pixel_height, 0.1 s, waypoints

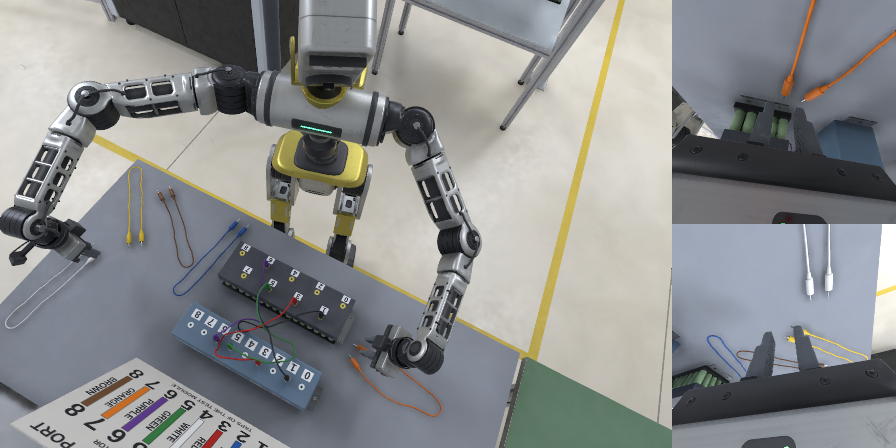R -532 976 392, 14 98 15, -80 2 60, 26. L 179 1042 177, -45 87 23, -45 0 -89, 26. Base. Camera 1102, 8 89 45, 100 -9 0

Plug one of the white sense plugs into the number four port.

R079248082506501499500 L366346060 B500500500
